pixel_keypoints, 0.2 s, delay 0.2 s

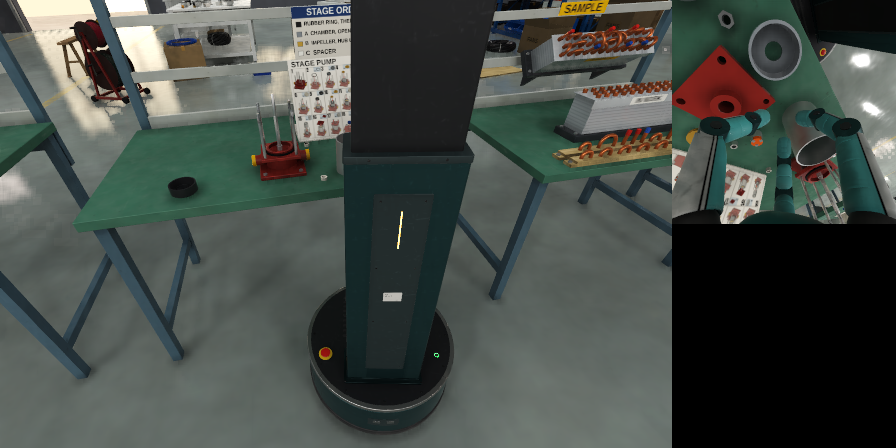R 167 -305 1066, -23 85 47, -81 10 -58, 35, tips 0 -28 152, 21 12 152, -21 12 152. Base. Camera 1328, -3 -79 -62

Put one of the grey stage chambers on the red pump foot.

R588326501580383501568380516t500503500i499500500m501499500 B500500500
